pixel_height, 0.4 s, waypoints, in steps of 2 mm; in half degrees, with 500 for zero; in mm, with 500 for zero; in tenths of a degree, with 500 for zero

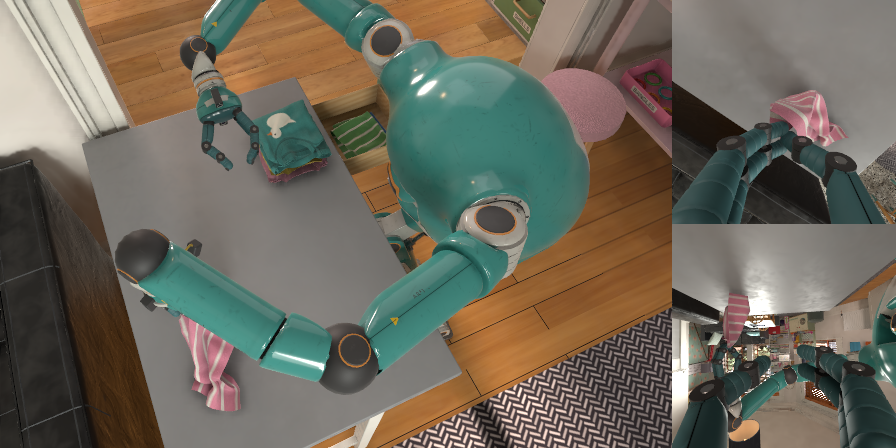R -177 843 628, 38 35 -86, 92 0 40, 28, tips 0 -23 146, 12 22 146, -12 22 147. L -252 863 326, -4 100 8, 83 8 -55, 0, tips 0 5 145, 12 -3 146, -12 -3 147. Base. Camera 1740, 2 87 50, 100 -2 0

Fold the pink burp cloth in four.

R238158449500500500499t500500500i500500500m500500500 L183286468508500503501t500477486i500518490m500520488 B500500500
